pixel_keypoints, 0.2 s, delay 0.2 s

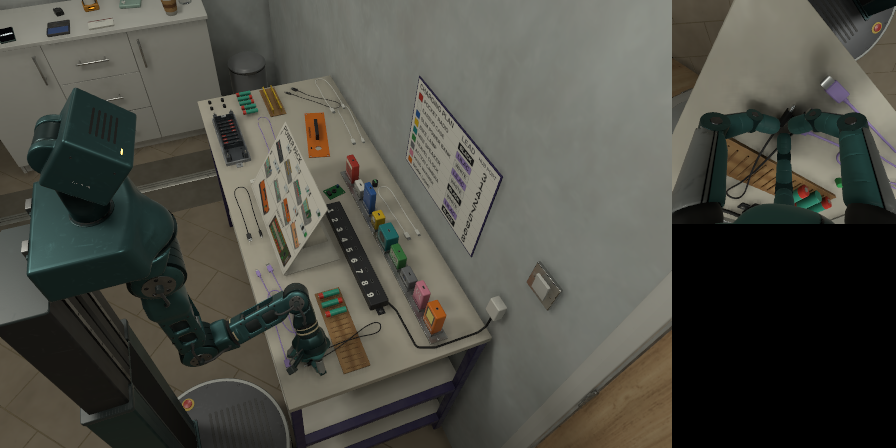R -66 381 1351, -1 64 77, -50 -67 55, 19, tips 0 -14 137, 12 7 136, -21 12 152. Base. Camera 1298, 1 -64 -77

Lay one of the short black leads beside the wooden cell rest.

R474661513479700510471680513t500500500i500500500m490506504 B500500500
